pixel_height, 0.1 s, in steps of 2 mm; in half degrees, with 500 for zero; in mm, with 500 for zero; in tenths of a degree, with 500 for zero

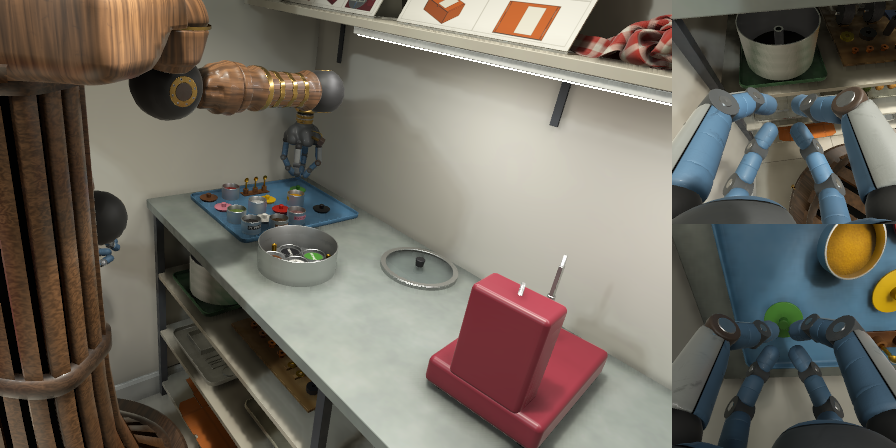R -57 598 1687, 0 100 0, -99 0 16, 23, tips 0 -21 179, 21 0 178, 0 21 178, -21 0 178. L -551 732 1249, 74 49 46, 67 -60 -43, 29, tips 0 25 178, 24 0 178, 0 -24 178, -24 0 178. Base. Camera 1495, 5 42 91, 99 -12 0

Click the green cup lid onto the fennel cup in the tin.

R298180433500500500501t500500500i500500500m500500500r500500500 L108248381500500500501i500500500m500500500r500500500 B500500500
